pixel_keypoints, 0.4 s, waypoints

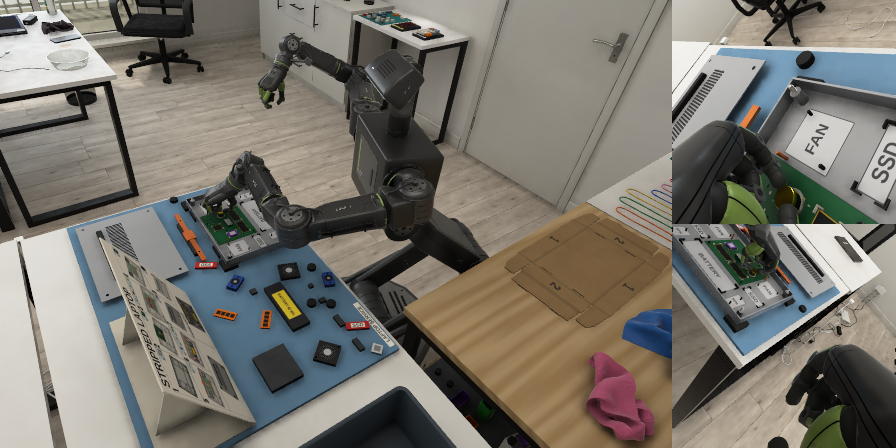R -226 -427 1667, -7 77 63, -58 48 -65, 17, tips 17 24 107, 17 70 108, 7 43 74, -10 40 66, -21 39 59. L -368 -31 1452, -7 77 63, 100 1 10, 7, tips 18 -31 106, 18 -61 108, 6 -45 66, -10 -41 59, -22 -41 54. Base. Camera 954, 7 -77 -64

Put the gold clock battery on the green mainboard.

R437277500442321502433328498t500500501i501499500m500500499r500500499l501500499 L381440500388486500382486501t500499499i501504498m500500500r500501501l501501501 B500500500
